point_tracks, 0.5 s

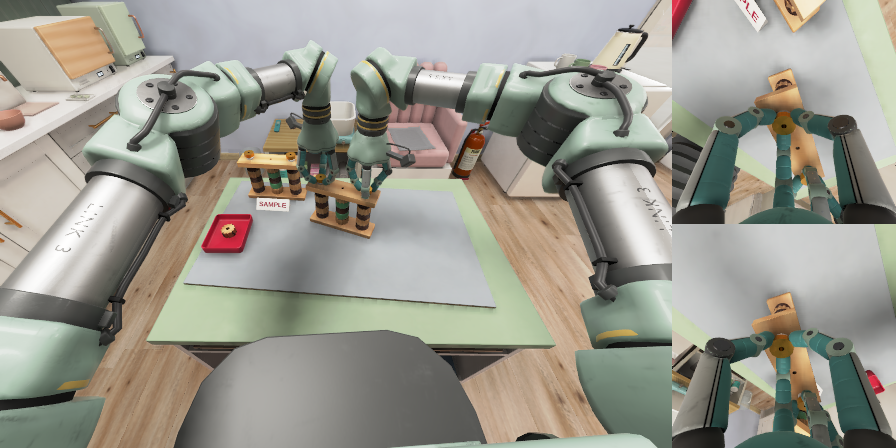R 72 -85 593, 0 69 73, -94 25 -23, 20, tips 0 -21 145, 16 6 145, -15 7 144. L -40 -121 625, 0 69 72, 21 -71 67, 20, tips 0 17 146, 15 -10 146, -16 -10 146. Base. Camera 533, 0 -69 -73
0: (369.3, 142.4, 0.506)
1: (371.8, 186.3, 0.598)
2: (356.8, 189.8, 0.589)
3: (0.000, -0.021, 0.145)
4: (0.016, 0.006, 0.145)
5: (-0.015, 0.007, 0.144)
10: (316.9, 130.9, 0.538)
11: (321.4, 171.5, 0.639)
12: (317.4, 180.4, 0.612)
13: (0.000, 0.017, 0.146)
14: (0.015, -0.010, 0.146)
15: (-0.016, -0.010, 0.146)
base: (0.000, 0.000, 0.000)

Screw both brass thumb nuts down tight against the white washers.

0: (369.3, 142.6, 0.505)
1: (369.6, 188.1, 0.593)
2: (359.1, 188.0, 0.593)
3: (-0.001, 0.007, 0.128)
4: (0.001, -0.013, 0.131)
5: (0.005, -0.009, 0.129)
10: (317.1, 130.5, 0.537)
11: (322.4, 173.1, 0.631)
12: (316.8, 177.9, 0.617)
13: (0.000, -0.007, 0.131)
14: (-0.012, 0.010, 0.124)
15: (0.014, 0.008, 0.124)
